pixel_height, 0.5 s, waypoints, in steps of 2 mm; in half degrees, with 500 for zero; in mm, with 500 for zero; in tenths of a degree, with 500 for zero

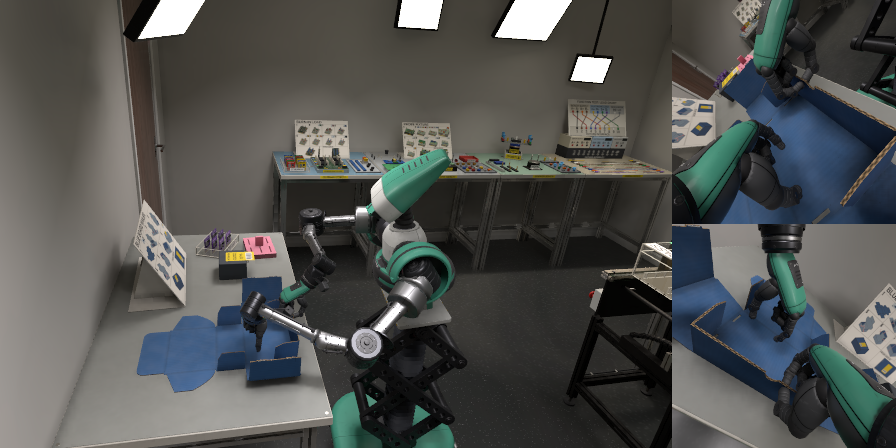R -89 929 1332, 0 100 -2, -98 0 -22, 0, tips 18 37 104, 20 51 104, 6 45 62, -10 43 56, -22 42 50. L -179 947 1234, -3 100 -1, 6 -1 -100, 38, tips 15 -10 124, 15 -84 125, 7 -44 74, -9 -41 66, -21 -39 60. Base. Camera 1845, 3 40 92, 100 -7 0

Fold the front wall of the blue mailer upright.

R289321452501500500500t502518489i503485492m500499501r500500500l500500500 L255330471499492512474t500481500i500516500m500500500r500500500l501500499 B500500500
